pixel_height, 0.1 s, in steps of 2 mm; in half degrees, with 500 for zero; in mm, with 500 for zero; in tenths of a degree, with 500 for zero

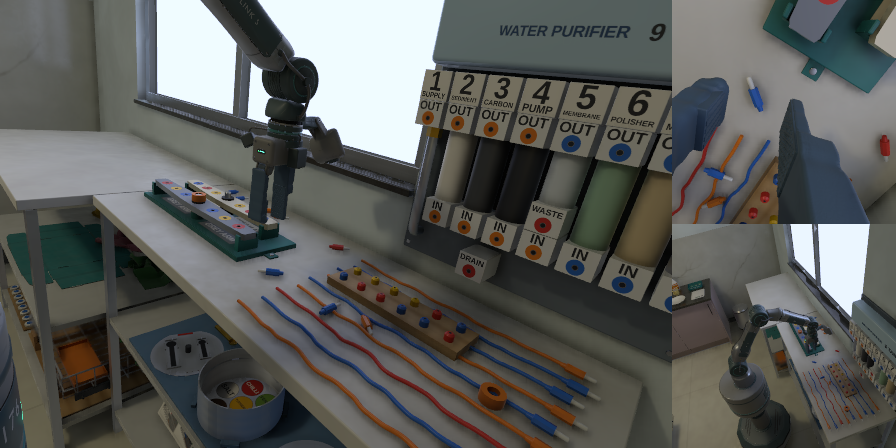R -83 241 716, 0 100 1, 52 -1 86, 44. Base. Camera 1197, 5 33 94, 99 -15 0

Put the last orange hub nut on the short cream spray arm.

R299224477499486499500 B500500500
